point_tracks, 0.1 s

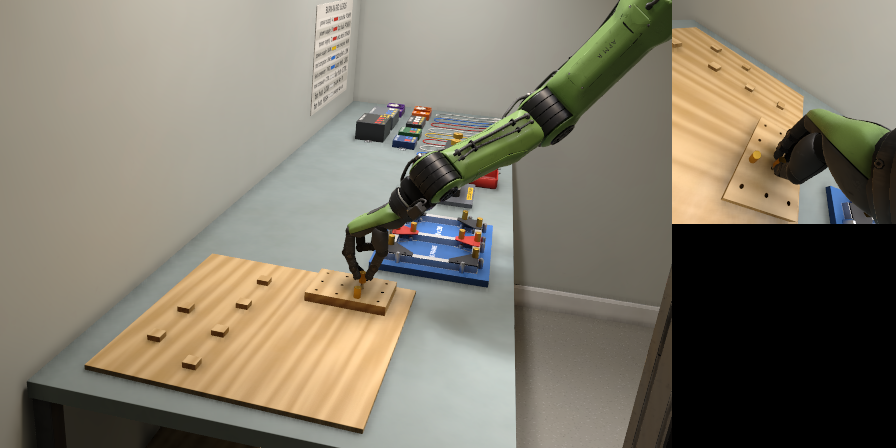R 50 86 1258, -7 93 36, -91 -21 35, 4, tips 15 36 124, 24 55 126, 7 56 125, -10 40 59. Base. Camera 592, 7 -93 -36
0: (368.7, 208.3, 1.215)
1: (368.8, 272.1, 1.254)
2: (356.4, 269.0, 1.262)
3: (0.015, 0.036, 0.124)
4: (0.024, 0.055, 0.126)
5: (0.007, 0.056, 0.125)
6: (-0.010, 0.040, 0.059)
base: (0.000, 0.000, 0.000)

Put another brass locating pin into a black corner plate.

0: (371.3, 197.7, 1.211)
1: (369.9, 261.8, 1.250)
2: (359.9, 258.9, 1.259)
3: (0.016, 0.047, 0.121)
4: (0.022, 0.048, 0.124)
5: (0.006, 0.050, 0.123)
6: (-0.010, 0.041, 0.057)
